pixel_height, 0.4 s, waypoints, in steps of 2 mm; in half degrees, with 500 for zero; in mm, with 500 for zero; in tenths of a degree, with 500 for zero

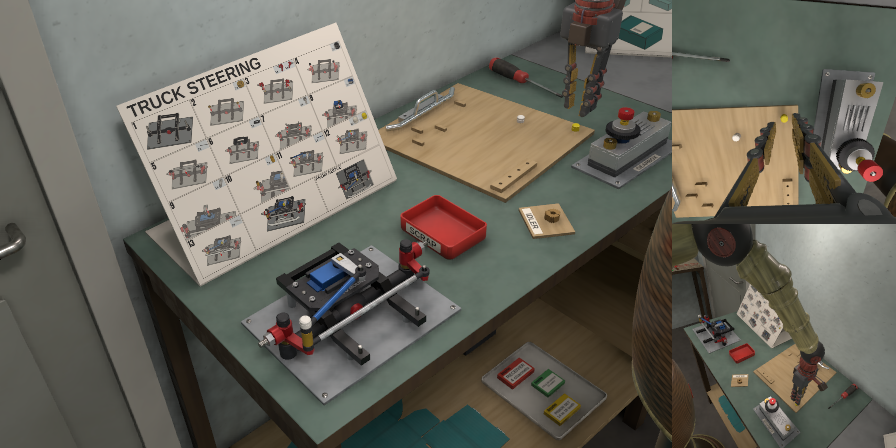R 418 666 1210, 0 100 -1, 71 -1 -71, 26. Base. Camera 1621, -4 61 79, 100 7 0

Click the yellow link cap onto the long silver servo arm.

R576119456501500500500 B500500500
